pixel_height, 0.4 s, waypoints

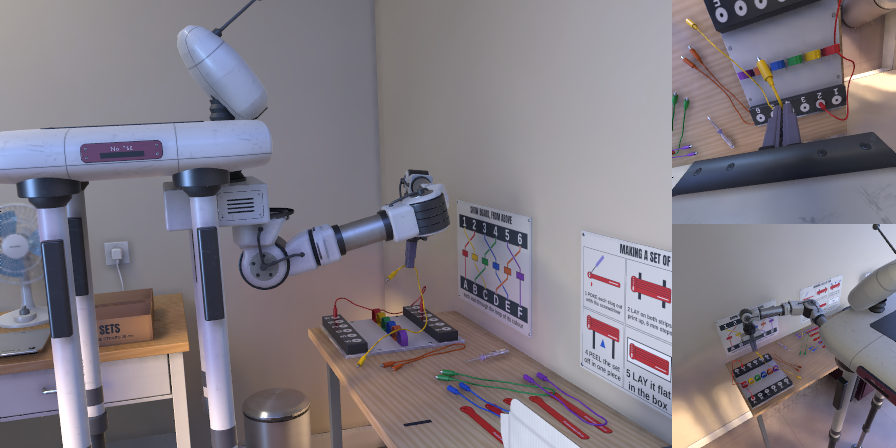R 183 404 1813, -12 99 -2, -22 -1 97, 1. Base. Camera 608, -1 16 99, 100 5 0

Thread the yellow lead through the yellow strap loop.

R415282128497496512499 B500500500
